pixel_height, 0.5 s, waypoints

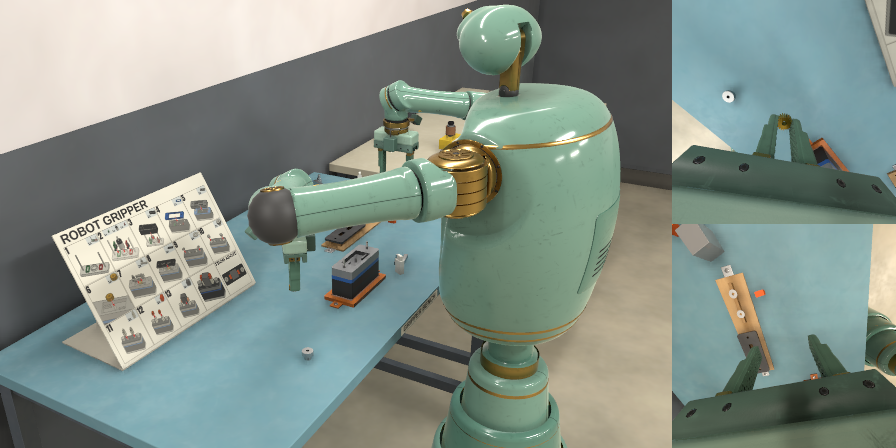R 149 663 1797, 0 100 1, 86 0 -51, 66. L -101 727 1318, -1 100 0, -13 0 99, 18. Base. Camera 845, -1 41 91, 100 2 0

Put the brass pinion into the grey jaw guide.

R395173182 L349239140500527499490
